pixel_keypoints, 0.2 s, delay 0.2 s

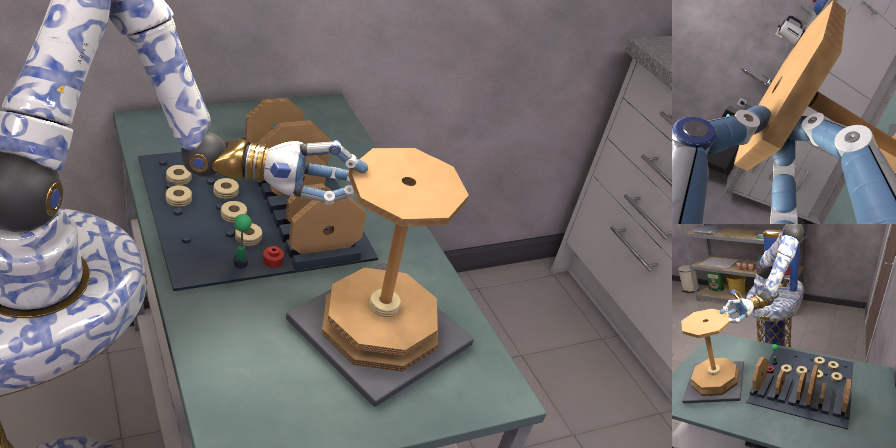R 34 -74 1288, 99 16 -3, -10 79 61, 9, tips 0 -20 147, 5 6 144, -9 5 144. Base. Camera 1091, 11 -77 -63

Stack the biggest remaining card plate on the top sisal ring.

R450435505523446509521461504t500522489i496484494m501489497 B500500500
